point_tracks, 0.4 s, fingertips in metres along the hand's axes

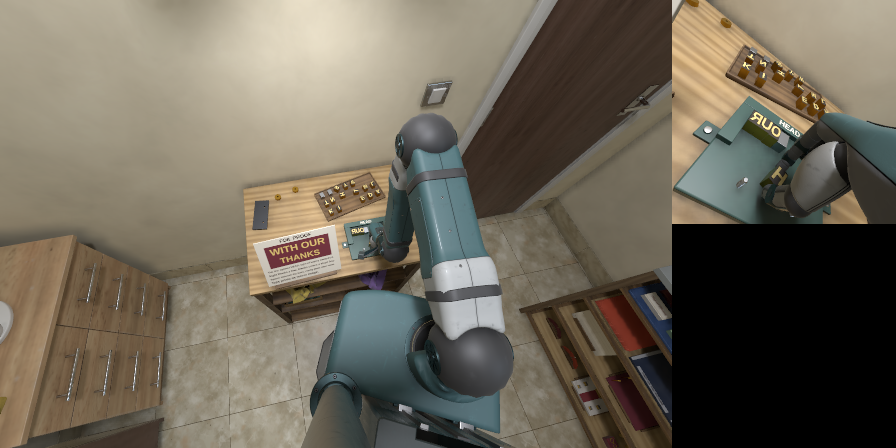R 131 66 994, -5 46 88, -5 -89 46, 9, tips 16 29 124, 15 62 125, 7 44 66. Base. Head 14 63. Camera 950, 0 -45 -89
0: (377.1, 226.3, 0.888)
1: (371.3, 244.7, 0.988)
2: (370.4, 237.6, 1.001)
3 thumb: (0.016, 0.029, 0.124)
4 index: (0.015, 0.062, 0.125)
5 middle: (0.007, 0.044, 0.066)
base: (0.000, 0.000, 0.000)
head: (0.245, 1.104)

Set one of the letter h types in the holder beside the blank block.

0: (370.4, 227.5, 0.888)
1: (371.4, 243.6, 0.991)
2: (369.4, 238.8, 1.000)
3 thumb: (0.015, 0.037, 0.122)
4 index: (0.016, 0.054, 0.123)
5 middle: (0.007, 0.045, 0.063)
head: (0.243, 1.103)
